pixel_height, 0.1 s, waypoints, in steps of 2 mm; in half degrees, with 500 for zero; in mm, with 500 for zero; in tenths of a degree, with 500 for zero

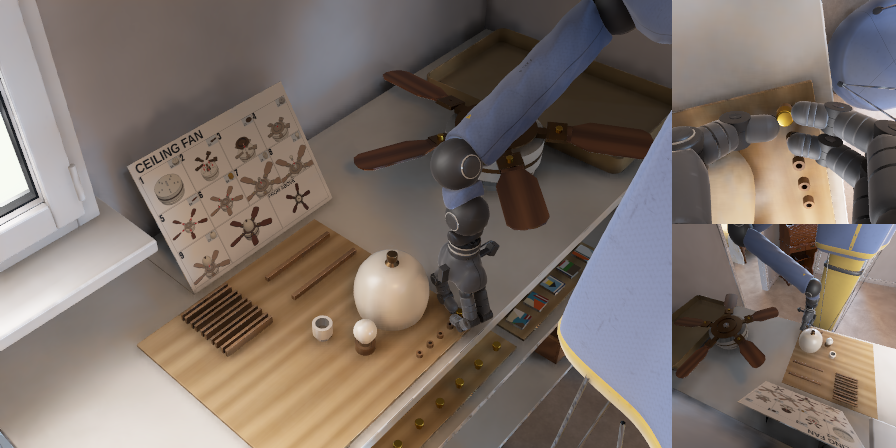R 206 1174 1043, 0 100 0, 50 0 -87, 8, tips 0 -16 159, 15 15 161, -15 14 160. Base. Camera 1996, -2 66 75, 100 3 0

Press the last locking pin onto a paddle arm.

R455313411499500500499t500499499i500500499m500493500
